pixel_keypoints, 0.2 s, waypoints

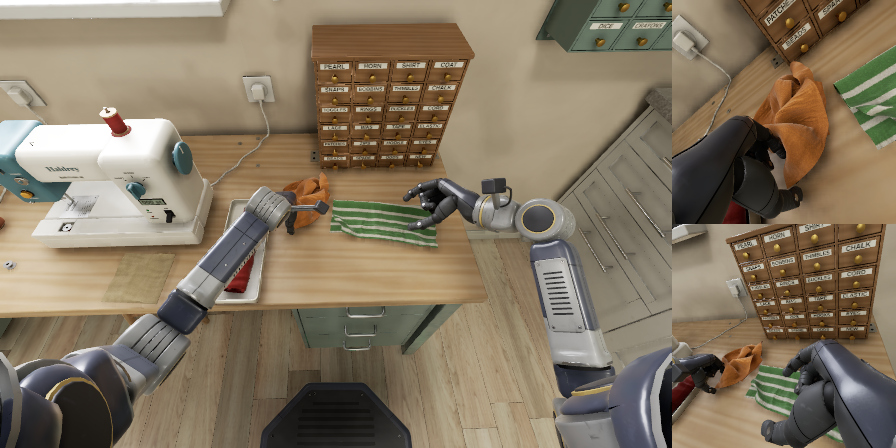R 160 -28 629, -76 36 54, 1 -82 57, 39, tips 15 9 124, 15 84 126, 6 44 75, -10 40 66, -21 39 60. L -120 -5 805, 0 57 82, 5 82 -57, 24, tips 15 -20 125, 15 -74 126, 6 -43 75, -10 -40 66, -21 -39 59. Base. Head 0 55. Camera 904, 0 -57 -82

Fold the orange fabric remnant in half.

Rt500500500i500500500m500500500r500500500l500500500 L449454504455509500456485506t500500500i500500499m500500500r500500500l499500500 B500500500
